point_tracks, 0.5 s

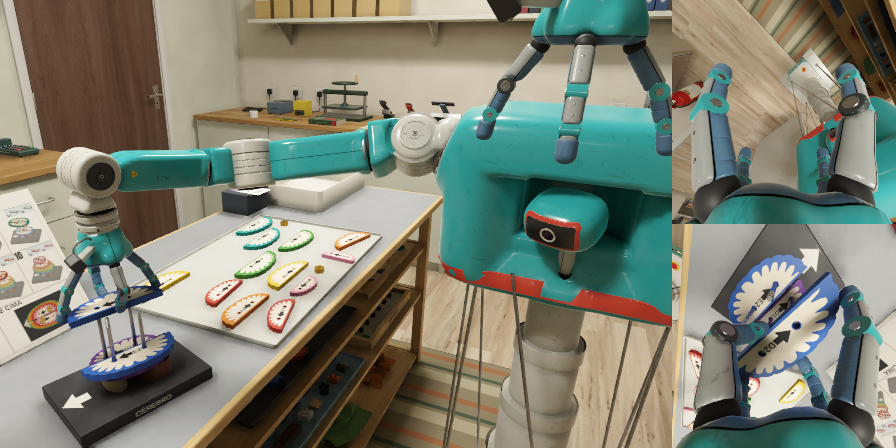R -366 124 784, -1 94 35, -74 -24 62, 46, tips 0 -30 121, 75 0 122, 0 29 121, -77 0 121. L 208 -79 428, -1 94 35, -90 -16 41, 126, tips 0 73 123, 73 0 123, 0 -73 123, -73 0 123. Base. Camera 550, 1 -94 -35
0: (98.5, 230.4, 0.742)
1: (119.8, 306.0, 0.764)
2: (101.6, 292.2, 0.805)
3: (0.000, -0.030, 0.121)
4: (0.075, 0.000, 0.122)
5: (0.000, 0.029, 0.121)
6: (-0.077, 0.000, 0.121)
10: (595.4, -16.1, 0.386)
11: (484.4, 127.3, 0.458)
12: (665.6, 141.5, 0.398)
13: (0.000, 0.073, 0.123)
14: (0.073, 0.000, 0.123)
15: (0.000, -0.073, 0.123)
16: (-0.073, 0.000, 0.123)
base: (0.000, 0.000, 0.000)

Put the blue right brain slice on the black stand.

0: (99.9, 237.6, 0.747)
1: (119.0, 310.8, 0.773)
2: (104.9, 299.9, 0.805)
3: (0.000, 0.002, 0.104)
5: (0.000, -0.015, 0.091)
6: (-0.076, 0.000, 0.122)
